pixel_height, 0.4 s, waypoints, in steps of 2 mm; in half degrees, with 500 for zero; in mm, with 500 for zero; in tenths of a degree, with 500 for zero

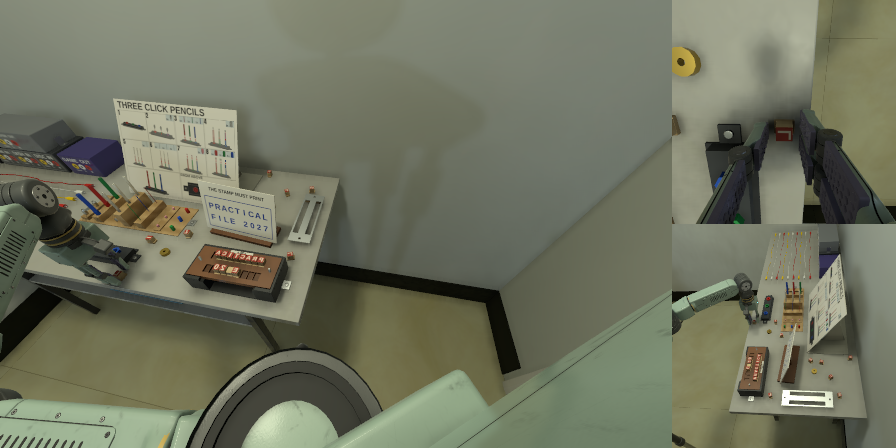R -563 536 313, -1 100 1, -18 0 -98, 30. Base. Camera 1345, 0 75 66, 100 0 0

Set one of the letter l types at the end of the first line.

R114271404500500500470 B500500500
